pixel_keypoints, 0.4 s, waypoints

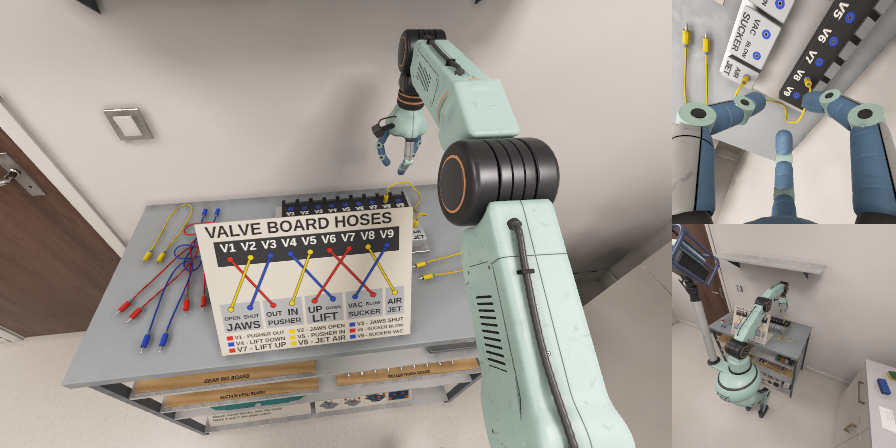R 158 -154 733, -2 70 72, -11 -71 69, 40, tips 0 -28 146, 24 14 147, -24 14 146. Base. Camera 1524, 0 -68 -74

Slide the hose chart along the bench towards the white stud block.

R563308381556398386552385378t500510497i487493495m512493496 B500500500
